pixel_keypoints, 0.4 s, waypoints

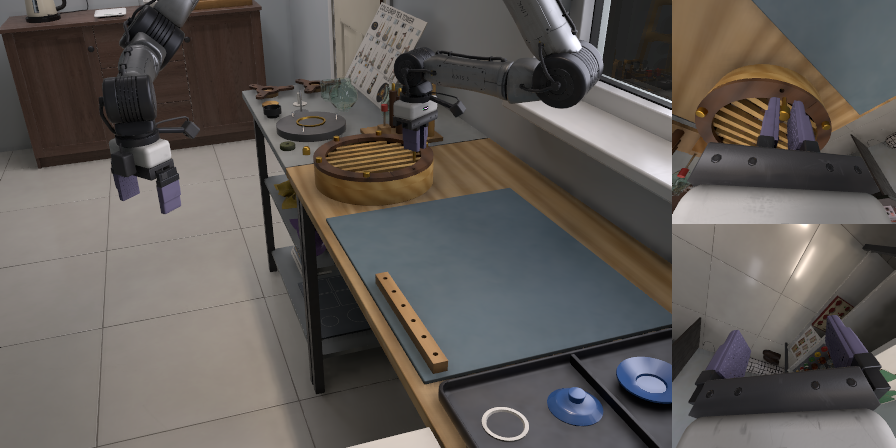R -321 -46 1133, 4 88 47, 83 23 -51, 94. L 177 -181 1482, 4 88 46, -69 36 -63, 14. Base. Camera 669, -4 -88 -46

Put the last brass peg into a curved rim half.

R301359499292448499337469499 L578306506575385509580381503 B500500500
